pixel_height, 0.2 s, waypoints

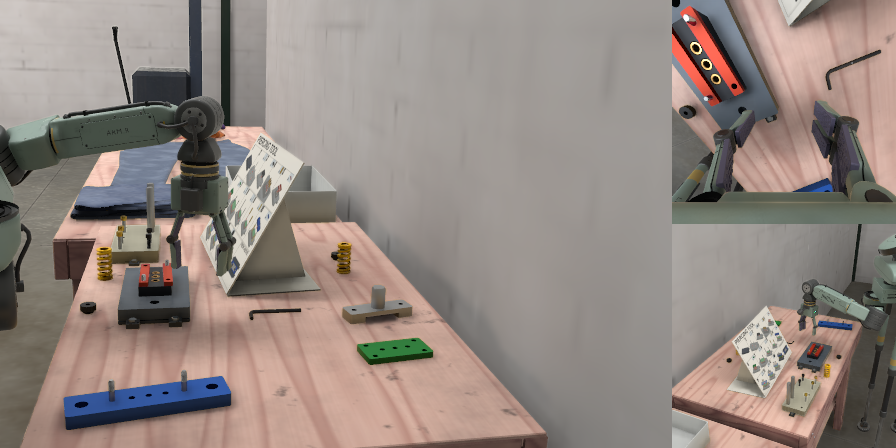R -219 393 1227, -1 100 0, 98 1 -20, 74. Base. Camera 497, 1 25 97, 100 -4 0

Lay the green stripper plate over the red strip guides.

R227265104500520500500 B500500500
